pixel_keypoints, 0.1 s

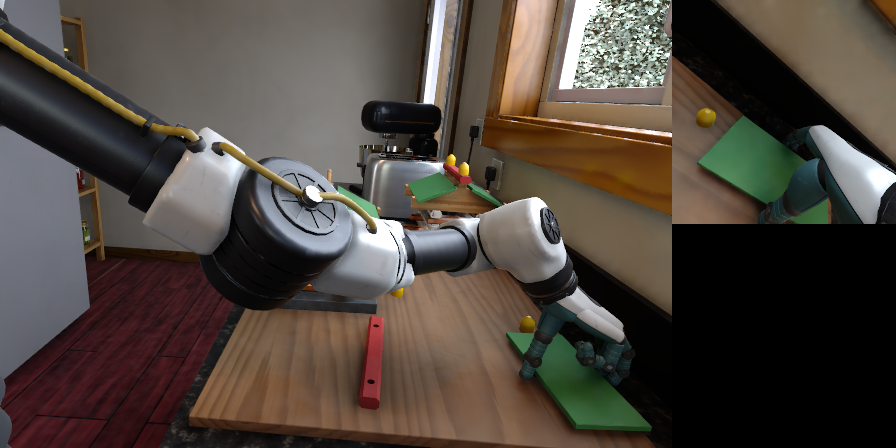R 312 197 593, -5 96 28, 100 4 4, 96, tips 15 -9 124, 23 100 125, 6 103 125, -10 40 66, -21 39 59. Base. Camera 366, 6 -96 -28

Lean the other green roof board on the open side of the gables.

R748595500691716500769719500t500505500i500494500m500495500r500500500l500500500
